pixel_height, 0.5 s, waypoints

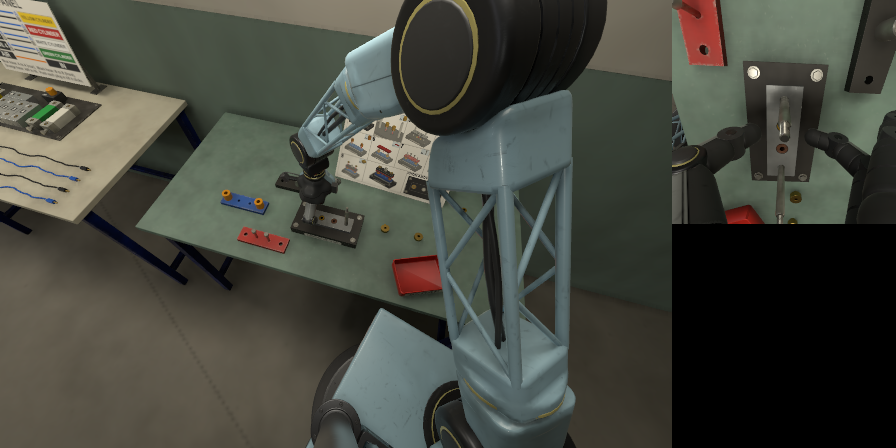R -58 736 491, 0 100 0, 30 0 95, 52, tips 0 -40 167, 30 121 161, 0 35 166, -30 124 158. Camera 821, 0 86 51, 100 0 0

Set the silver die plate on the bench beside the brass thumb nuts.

R327218045500500500505t500498498i500504496m500504501r500500500
